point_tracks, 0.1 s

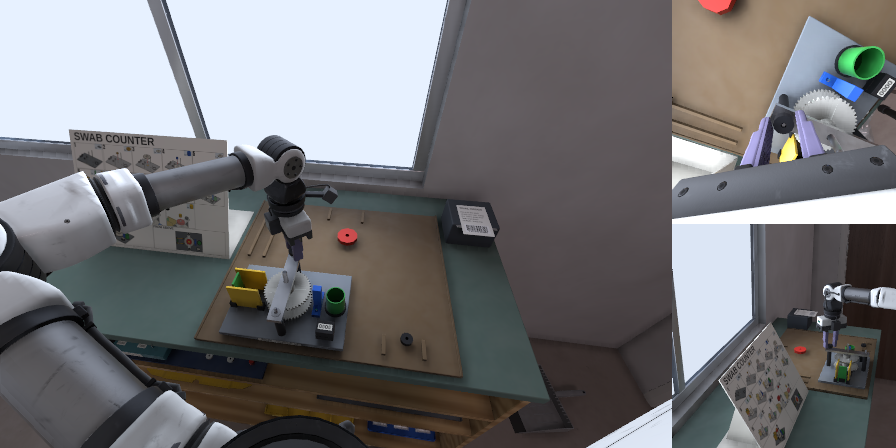R -91 55 635, 0 73 69, 49 60 -63, 30. Base. Head -20 43. Camera 595, 0 -73 -69
0: (286.9, 206.2, 0.552)
1: (288.9, 240.8, 0.651)
2: (297.9, 255.7, 0.619)
base: (0.000, 0.000, 0.000)
head: (-0.350, 0.758)

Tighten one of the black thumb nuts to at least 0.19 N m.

0: (286.4, 206.1, 0.552)
1: (289.1, 241.9, 0.648)
2: (296.7, 254.4, 0.622)
head: (-0.352, 0.758)
